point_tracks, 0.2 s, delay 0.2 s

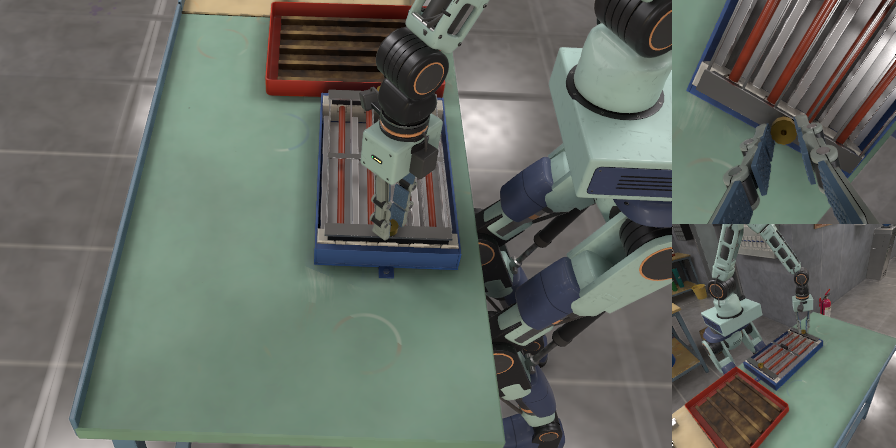R 80 -8 1160, -4 66 75, 70 -52 49, 25. Base. Camera 941, 4 -66 -75
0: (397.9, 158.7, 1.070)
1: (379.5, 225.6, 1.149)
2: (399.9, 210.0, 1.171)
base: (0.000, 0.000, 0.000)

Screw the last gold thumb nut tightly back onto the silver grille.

0: (397.9, 158.6, 1.070)
1: (375.7, 227.3, 1.146)
2: (403.7, 208.3, 1.173)
